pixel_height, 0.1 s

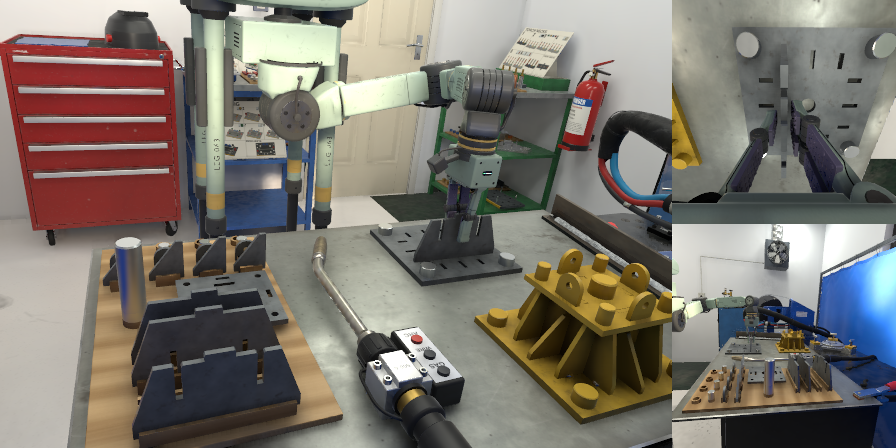R 252 357 822, 0 100 0, -35 -1 94, 17. Base. Camera 432, 3 40 91, 100 -8 0

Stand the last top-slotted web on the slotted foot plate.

R461218096500500500500 B500500500
